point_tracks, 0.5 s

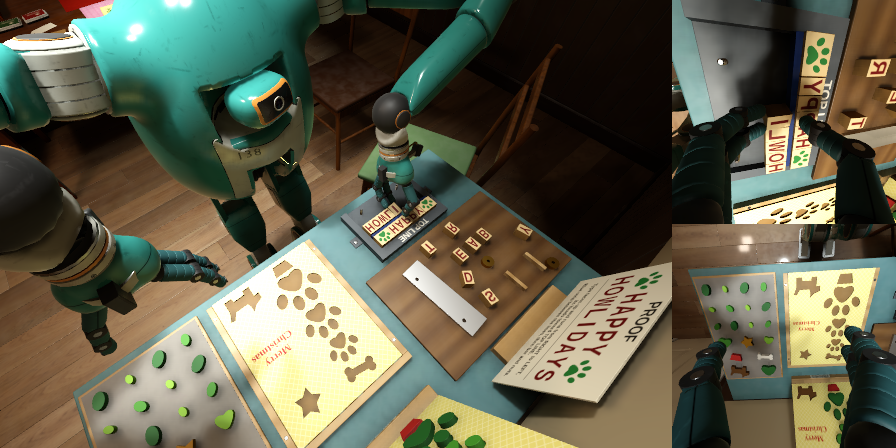R -222 107 411, 3 53 85, 78 -54 31, 126, tips 0 -75 146, 12 74 147, -12 74 147. L 144 -42 751, 18 69 71, 60 49 -63, 36, tips 0 25 146, 12 -28 147, -12 -28 147. Base. Camera 664, -3 -53 -85
0: (102.2, 268.2, 0.309)
1: (105.5, 344.0, 0.388)
2: (213.4, 272.7, 0.434)
3: (0.000, -0.075, 0.146)
4: (0.012, 0.074, 0.147)
5: (-0.012, 0.074, 0.147)
10: (393.7, 163.4, 0.666)
11: (405.1, 210.6, 0.733)
12: (387.8, 199.8, 0.768)
13: (0.000, 0.025, 0.146)
14: (0.012, -0.028, 0.147)
15: (-0.012, -0.028, 0.147)
base: (0.000, 0.000, 0.000)

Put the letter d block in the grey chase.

0: (102.2, 268.1, 0.309)
1: (105.5, 343.8, 0.388)
2: (213.4, 272.6, 0.434)
10: (397.0, 159.2, 0.649)
11: (408.2, 208.4, 0.716)
12: (389.4, 196.3, 0.753)
13: (0.000, 0.029, 0.146)
